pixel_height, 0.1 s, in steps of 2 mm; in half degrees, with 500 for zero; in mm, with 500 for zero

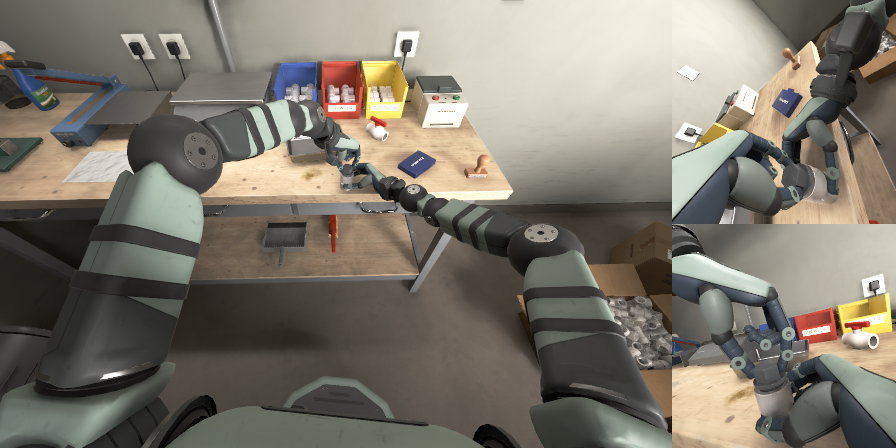R 31 496 543, -92 38 11, 4 -18 98, 32, tips 13 16 105, 17 61 105, 3 60 105, -10 57 102. L 29 451 540, 0 100 5, -81 3 -58, 9, tips 8 -26 104, 17 -57 105, 5 -38 68, -8 -34 61. Camera 1426, 0 79 61, 100 0 0

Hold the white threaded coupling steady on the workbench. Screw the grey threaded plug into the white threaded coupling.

R346178465500500500485t499525493i499486496m500492498r500497500 L346166488500500500491t499483497i503513497m500500500r500500499
